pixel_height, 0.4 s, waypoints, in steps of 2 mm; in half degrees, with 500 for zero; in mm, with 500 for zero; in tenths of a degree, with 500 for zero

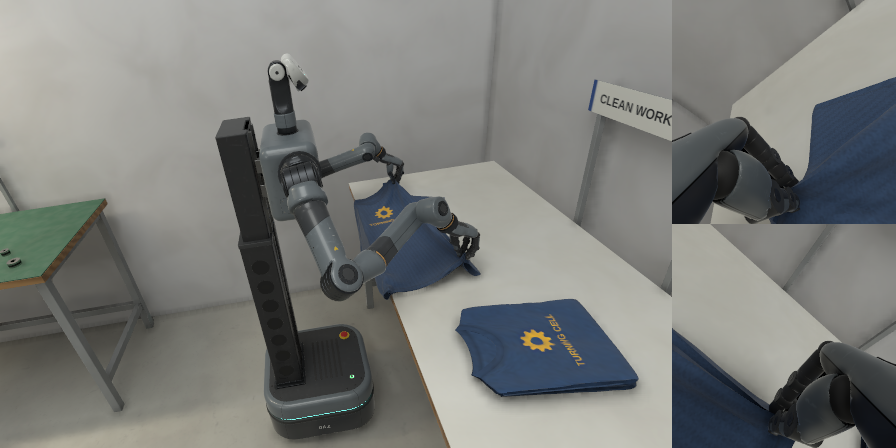R 325 769 1061, 5 100 2, 97 -5 24, 0, tips 17 37 125, 24 52 125, 6 54 126, -13 48 121. L 187 767 1639, 5 100 1, -97 5 -23, 0, tips 16 -36 125, 24 -52 125, 6 -52 127, -13 -47 121. Base. Camera 1655, -5 51 86, 99 11 0

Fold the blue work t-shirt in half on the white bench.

R458243464499498503500t503523491i499486494m500492496r500500500 L394172464499498502500t503475491i499513495m500509495r500500500 B500500500
